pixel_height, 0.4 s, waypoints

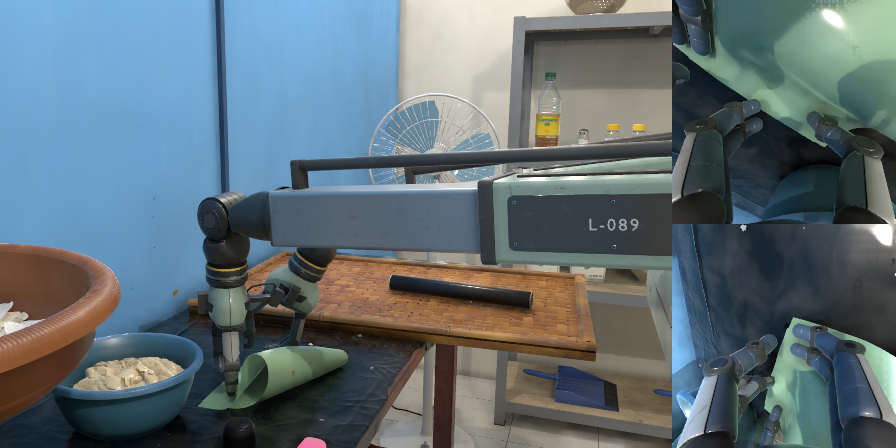R -126 392 1006, -50 86 7, 87 50 2, 15, tips 0 -17 145, 12 17 147, -12 14 146. L -160 394 898, -3 99 10, 24 10 -96, 49, tips 0 34 145, 12 -33 147, -12 -32 147. Camera 415, 0 18 98, 100 0 0

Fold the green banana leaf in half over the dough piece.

R259347018500500500506t500500500i500504501m500509503 L235373018502539499501t500502501i500500500m500500500
